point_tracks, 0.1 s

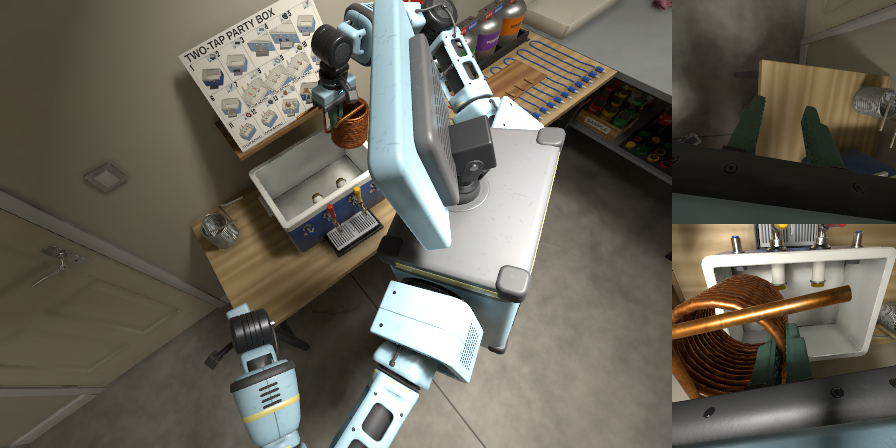R 0 -285 863, 4 51 86, -72 61 -32, 6. L -234 270 783, -34 31 89, -46 -88 13, 38. Base. Camera 1079, -16 -46 -87
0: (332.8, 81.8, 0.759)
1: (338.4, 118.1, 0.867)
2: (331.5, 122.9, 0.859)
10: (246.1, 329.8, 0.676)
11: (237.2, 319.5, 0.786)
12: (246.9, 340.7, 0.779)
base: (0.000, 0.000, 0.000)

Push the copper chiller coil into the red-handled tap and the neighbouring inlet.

0: (322.8, 92.9, 0.746)
1: (328.7, 128.6, 0.854)
2: (324.2, 132.9, 0.846)
10: (246.3, 330.0, 0.676)
11: (237.4, 319.7, 0.787)
12: (247.1, 340.9, 0.779)
